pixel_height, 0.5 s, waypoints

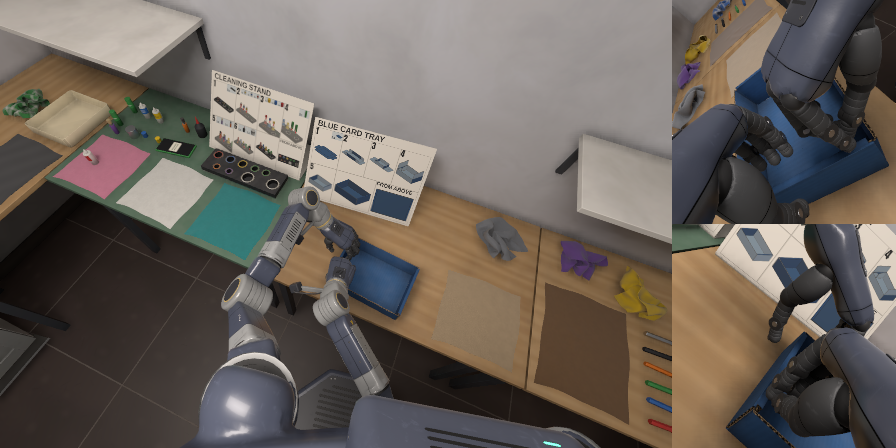R 41 923 358, 2 98 21, 24 -21 95, 0, tips 15 48 122, 23 52 126, 4 45 123, -13 51 121, -28 53 109. L 59 914 426, 8 100 -4, -91 9 42, 42, tips 15 -17 124, 21 -75 126, 4 -74 125, -13 -75 122, -28 -77 109. Base. Camera 1004, 4 86 50, 100 -5 0

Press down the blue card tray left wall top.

R335277057495501497500t504525485i496480490m500496498l500500500 L339250096499499498499t500499500i500500500m500500500r500500500l500500500 B500500500
